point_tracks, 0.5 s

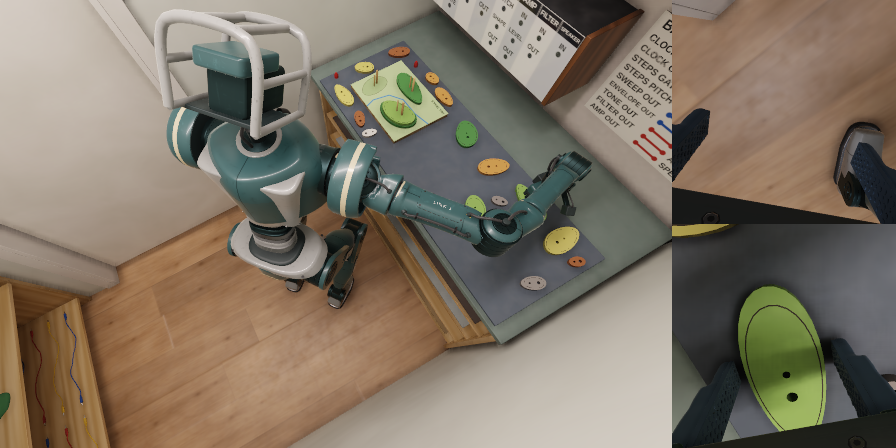R 595 -60 1003, 8 38 92, -94 35 -6, 71. L -388 -84 1624, 8 37 92, 93 31 -20, 110. Base. Camera 1773, -8 -38 -92
0: (552.7, 183.6, 0.892)
1: (545.5, 198.0, 1.006)
2: (518.3, 208.3, 1.000)
10: (247.9, 194.9, 1.513)
11: (267.6, 209.9, 1.611)
12: (244.2, 202.0, 1.638)
base: (0.000, 0.000, 0.000)

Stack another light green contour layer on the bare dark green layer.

0: (552.5, 183.5, 0.892)
1: (541.6, 199.4, 1.004)
2: (522.4, 206.7, 1.000)
